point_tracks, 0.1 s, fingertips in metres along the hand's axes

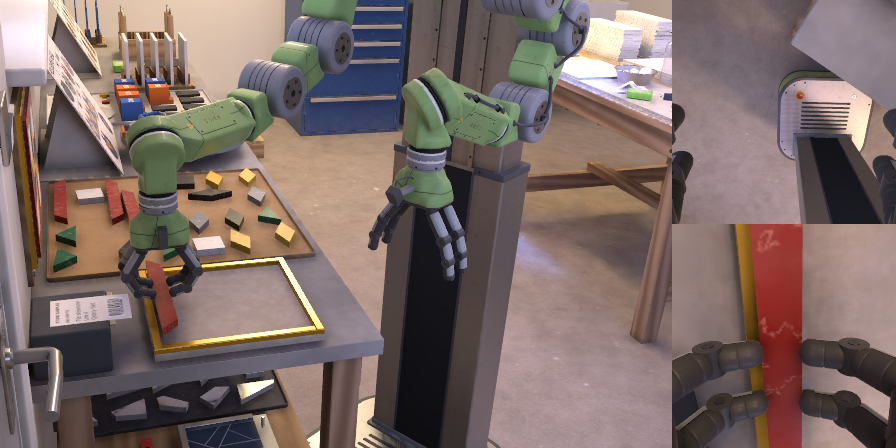R -285 113 1305, -5 92 40, 95 -8 30, 20, tips 18 -19 130, 18 17 130, -18 17 131, -18 -18 131. L 130 47 1276, -5 92 40, -76 -29 59, 126, tips 18 74 147, 18 -74 147, -18 -74 147, -18 74 147. Base. Camera 682, 5 -92 -40
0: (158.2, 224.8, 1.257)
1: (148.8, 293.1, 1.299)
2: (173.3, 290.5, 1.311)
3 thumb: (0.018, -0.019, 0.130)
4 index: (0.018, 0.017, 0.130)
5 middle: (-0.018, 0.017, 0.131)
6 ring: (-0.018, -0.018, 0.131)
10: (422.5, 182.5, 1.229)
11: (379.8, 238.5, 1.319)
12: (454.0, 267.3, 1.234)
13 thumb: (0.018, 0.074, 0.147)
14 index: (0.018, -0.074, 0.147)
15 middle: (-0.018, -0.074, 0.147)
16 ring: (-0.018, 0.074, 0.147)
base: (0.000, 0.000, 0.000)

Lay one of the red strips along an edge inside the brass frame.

0: (158.2, 225.1, 1.258)
1: (153.2, 293.0, 1.301)
2: (168.6, 291.5, 1.309)
3 thumb: (0.018, -0.012, 0.126)
4 index: (0.018, 0.006, 0.124)
5 middle: (-0.018, 0.005, 0.125)
6 ring: (-0.018, -0.005, 0.124)
10: (422.5, 182.6, 1.228)
11: (379.9, 238.6, 1.319)
12: (454.1, 267.3, 1.234)
